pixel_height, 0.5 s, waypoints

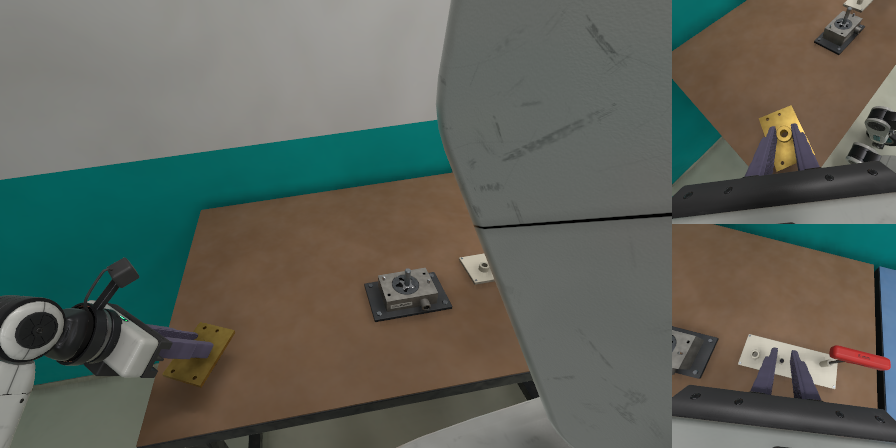R 344 492 561, -13 86 49, 97 0 26, 24. L -270 491 336, 29 84 46, 84 0 -54, 27. Base. Camera 586, -5 61 79, 100 8 0

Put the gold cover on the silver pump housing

R520234094 L222320127501516499473 B500500500
